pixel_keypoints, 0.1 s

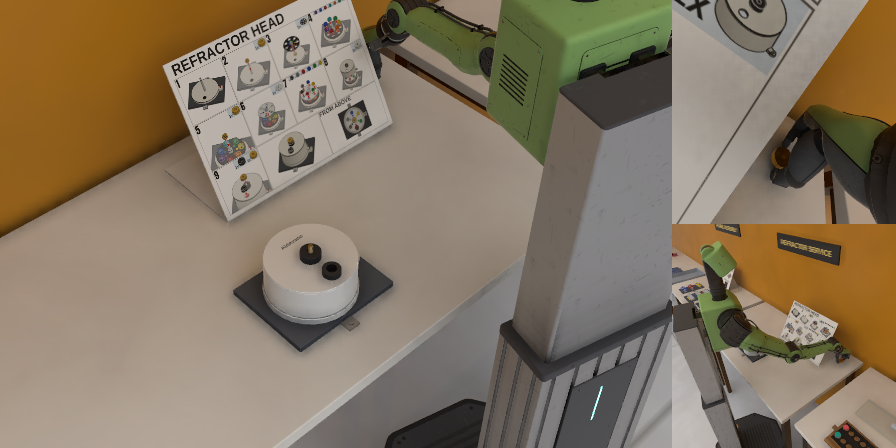R 58 -312 2134, -1 71 70, -65 -54 54, 23, tips 15 20 124, 15 74 125, 7 44 75, -10 40 66. Base. Camera 1286, 1 -71 -70

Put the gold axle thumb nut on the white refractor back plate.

R528205500532284501521271500t500504500i500495500m500500500r500500500
